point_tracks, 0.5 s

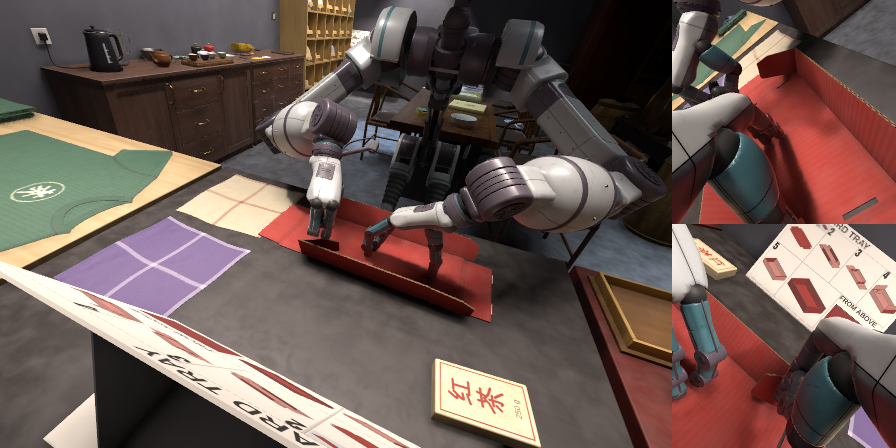R -28 28 669, -12 88 46, -15 44 -89, 0, tips 30 54 100, 26 60 154, 8 54 93. L 146 77 679, -13 83 55, 89 34 -30, 119, tips 22 12 151, 30 -128 154, 6 -130 154. Base. Camera 1271, 10 -82 -56
0: (328.1, 184.4, 0.614)
1: (323.2, 233.5, 0.678)
2: (321.5, 237.9, 0.660)
3: (0.030, 0.054, 0.100)
4: (0.026, 0.060, 0.154)
5: (0.008, 0.054, 0.093)
10: (415.3, 212.1, 0.613)
11: (431.1, 269.6, 0.658)
12: (371.5, 246.2, 0.700)
13: (0.022, 0.012, 0.151)
14: (0.030, -0.128, 0.154)
15: (0.006, -0.130, 0.154)
base: (0.000, 0.000, 0.000)

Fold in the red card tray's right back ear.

0: (322.9, 180.0, 0.632)
1: (318.7, 228.2, 0.697)
2: (316.9, 232.3, 0.679)
3: (0.029, 0.055, 0.100)
10: (412.2, 219.5, 0.623)
11: (426.7, 274.0, 0.670)
12: (373.3, 253.7, 0.709)
13: (0.023, 0.009, 0.152)
14: (0.030, -0.129, 0.154)
15: (0.006, -0.127, 0.156)
